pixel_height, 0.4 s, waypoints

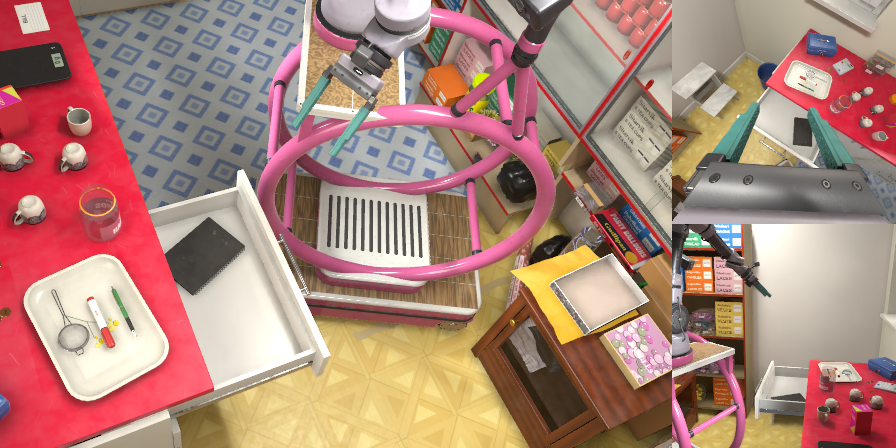R 119 873 745, -46 71 -53, -80 -7 60, 71. Camera 1442, 14 83 54, 99 -17 0

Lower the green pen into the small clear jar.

R254182451496481477459
